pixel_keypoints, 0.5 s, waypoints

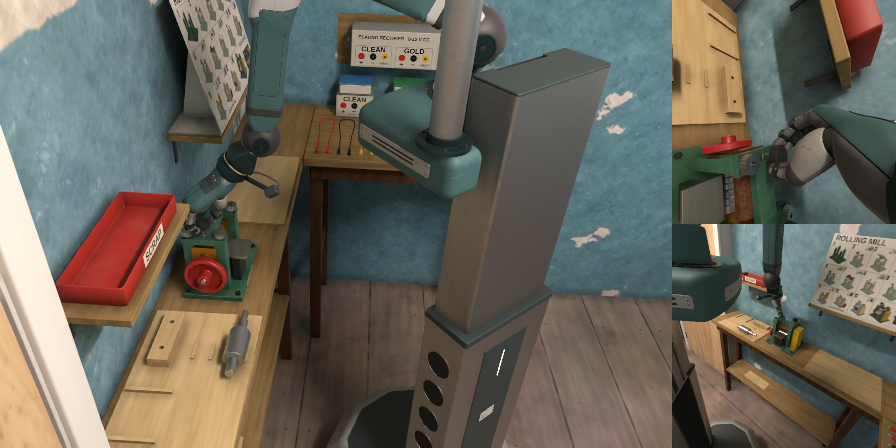R -276 -2 1201, -23 57 79, -84 30 -45, 23, tips 12 26 124, 24 63 125, 7 65 126. Base. Camera 890, 2 -81 -58

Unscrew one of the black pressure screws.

R369443501379490504353502499t501490499i501511500m500511499 B500500500
